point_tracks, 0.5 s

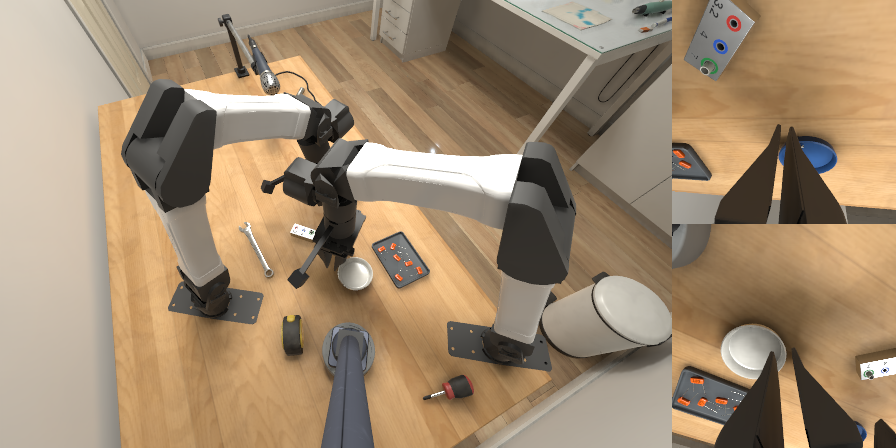R -9 85 594, 1 52 85, -92 -33 22, 15. L -42 -57 723, 26 54 80, -14 -80 58, 7. Camera 631, 0 -53 -85
0: (328.9, 236.0, 0.492)
1: (338.6, 267.3, 0.591)
2: (323.1, 261.2, 0.598)
10: (301.5, 167.1, 0.627)
11: (317.8, 196.3, 0.731)
12: (319.0, 204.5, 0.715)

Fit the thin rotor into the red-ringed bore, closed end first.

0: (328.8, 236.0, 0.492)
1: (338.6, 267.3, 0.591)
2: (323.1, 261.2, 0.598)
10: (323.4, 159.1, 0.656)
11: (339.3, 191.2, 0.752)
12: (335.3, 199.0, 0.739)
